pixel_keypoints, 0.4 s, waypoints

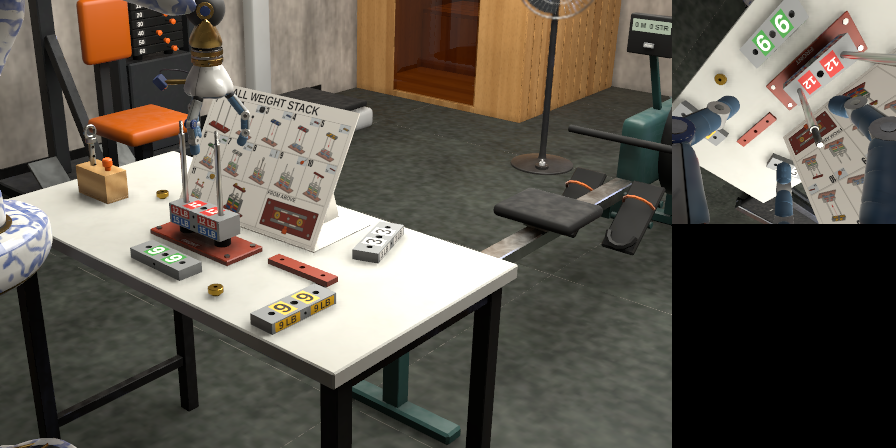R -241 -163 1749, -1 92 39, 41 -35 84, 98, tips 0 -57 147, 49 28 147, -49 28 146. Base. Camera 773, 0 -92 -39

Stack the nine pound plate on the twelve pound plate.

R390366454392477449395441461t500500500i500500500m500500500 B500500500
